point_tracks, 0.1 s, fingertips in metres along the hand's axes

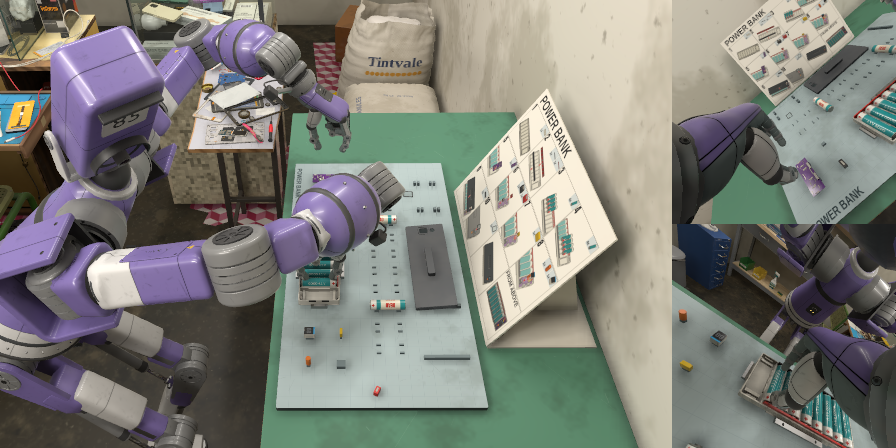R -33 94 1172, 1 73 68, -100 0 1, 22, tips 15 20 124, 15 72 126, 6 44 75, -10 40 66. L -12 -169 1357, 1 74 68, -98 -11 14, 23, tips 15 -20 125, 15 -74 126, 6 -44 74, -10 -40 67. Base. Camera 911, -1 -73 -68
0: (315.6, 226.3, 1.091)
1: (328.9, 273.4, 1.172)
2: (306.1, 273.4, 1.173)
3 thumb: (0.015, 0.020, 0.124)
4 index: (0.015, 0.072, 0.126)
5 middle: (0.006, 0.044, 0.075)
6 ring: (-0.010, 0.040, 0.066)
10: (328.3, 95.9, 1.275)
11: (319.5, 143.7, 1.360)
12: (339.2, 145.5, 1.354)
13 thumb: (0.015, -0.020, 0.125)
14 index: (0.015, -0.074, 0.126)
15 middle: (0.006, -0.044, 0.074)
16 ring: (-0.010, -0.040, 0.067)
base: (0.000, 0.000, 0.000)

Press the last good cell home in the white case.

0: (315.7, 223.1, 1.086)
1: (329.6, 270.6, 1.167)
2: (305.8, 270.7, 1.167)
4 index: (0.015, 0.075, 0.126)
6 ring: (-0.010, 0.040, 0.067)
10: (327.3, 98.4, 1.281)
11: (315.6, 145.9, 1.365)
12: (341.3, 147.6, 1.359)
13 thumb: (0.015, -0.010, 0.125)
14 index: (0.015, -0.084, 0.126)
15 middle: (0.006, -0.044, 0.075)
16 ring: (-0.010, -0.040, 0.066)
